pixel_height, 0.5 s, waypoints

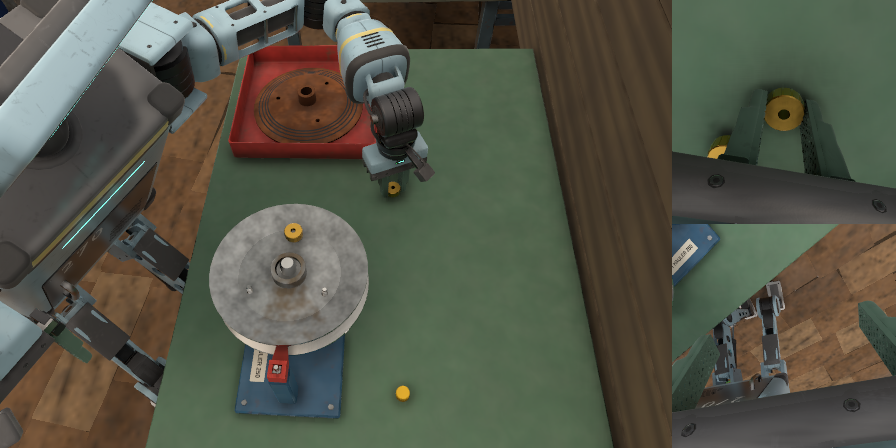R -329 527 143, 0 100 0, -49 0 -87, 110. L 64 861 648, 0 100 0, -94 0 -34, 27. Base. Camera 882, -5 84 55, 100 6 0

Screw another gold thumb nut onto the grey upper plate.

R034403355 L391166104500455499474 B500500500
